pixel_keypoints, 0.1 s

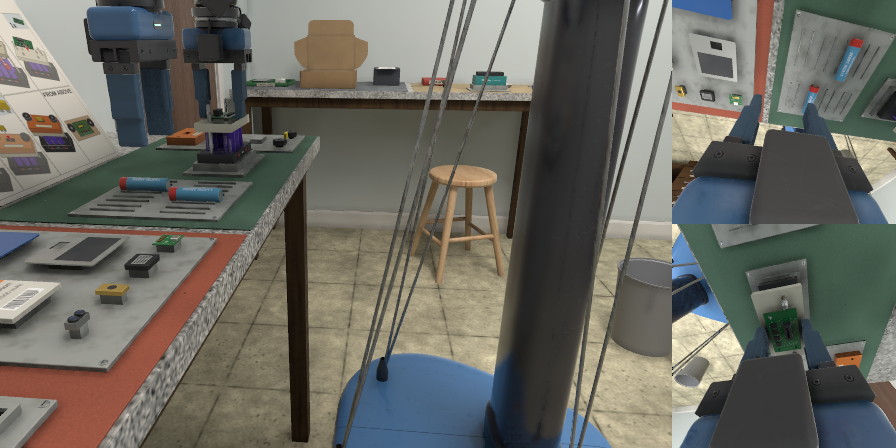R -183 -184 812, -1 94 35, -100 -4 8, 47. L -209 -105 557, 0 94 35, 9 -34 93, 58. Base. Camera 1001, 0 -94 -35

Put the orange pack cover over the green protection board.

R380197495
